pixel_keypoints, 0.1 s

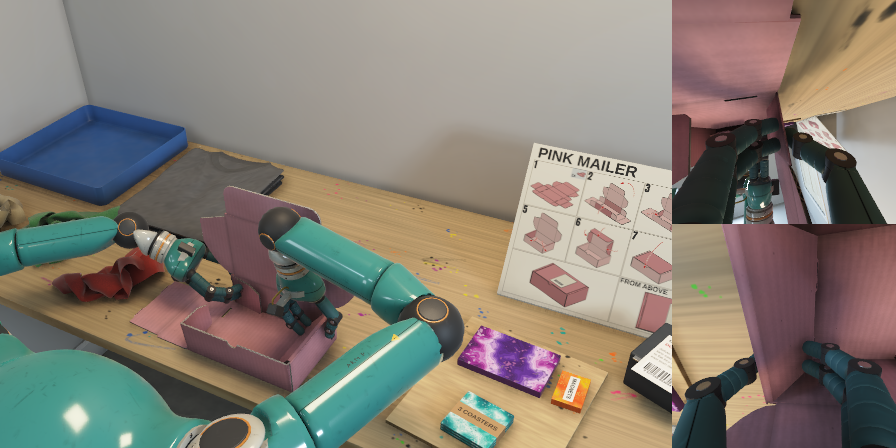R -36 185 1318, 22 76 62, -84 -17 51, 39, tips 0 -28 146, 12 28 147, -12 28 147. L -190 120 1429, 89 46 4, 35 -72 59, 0, tips 0 6 145, 12 -12 146, -12 -10 143. Base. Camera 954, -4 -82 -57

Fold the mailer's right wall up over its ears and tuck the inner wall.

R457584511492660505467653505t500500500i500498500m500500500 L348554506405589509400604506t500474482i500524489m500511496 B500500500
